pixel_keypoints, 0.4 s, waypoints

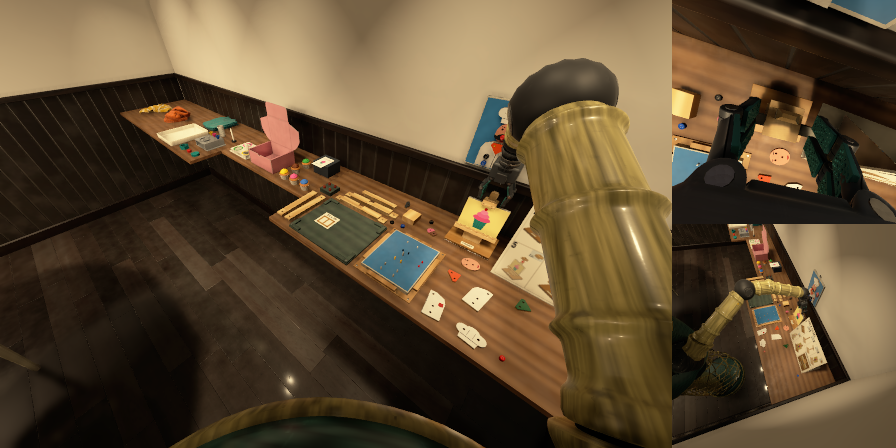R 585 -104 926, 12 66 74, 75 43 -51, 68. Base. Camera 747, 0 -76 -65

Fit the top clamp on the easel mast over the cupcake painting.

R676393448649431455676444452
